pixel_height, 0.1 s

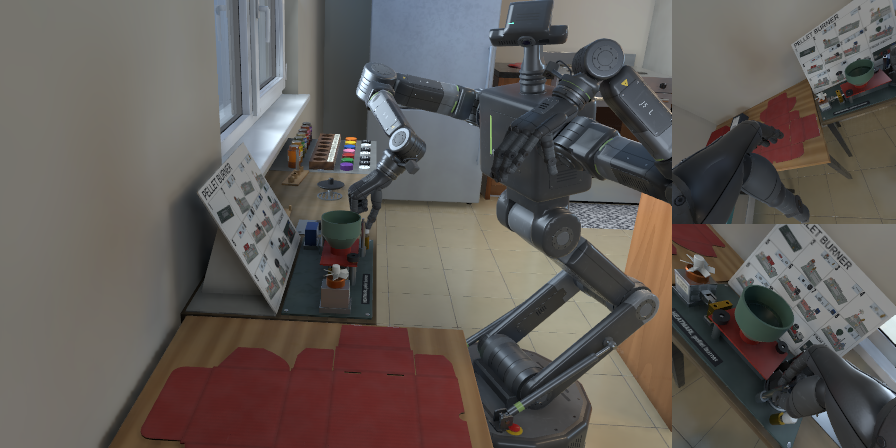R 80 537 1393, -1 100 -1, -98 -1 -19, 1, tips 16 36 125, 16 59 126, 6 45 62, -10 43 56, -22 42 51. L 351 296 1054, 0 100 0, 96 0 28, 96, tips 15 12 123, 21 -106 124, 4 -106 125, -13 -107 122, -28 -104 102. Base. Camera 630, 1 36 93, 100 -2 0

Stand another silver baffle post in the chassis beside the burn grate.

R362223093500500500501t500500500i500501500m500500500r500499500l500500500 L524170333 B500500500
